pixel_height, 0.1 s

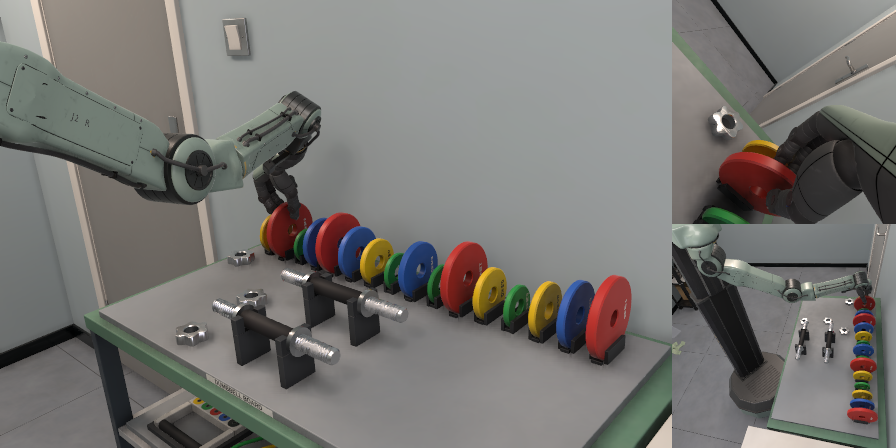R -142 434 1348, 21 95 22, -72 0 70, 21, tips 20 36 149, 31 77 150, 8 76 150, -13 49 80. Base. Camera 554, -3 33 94, 100 8 0

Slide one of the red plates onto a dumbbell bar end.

R286210120500500500493t500502500i500495500m500494500r499500500 B500500500
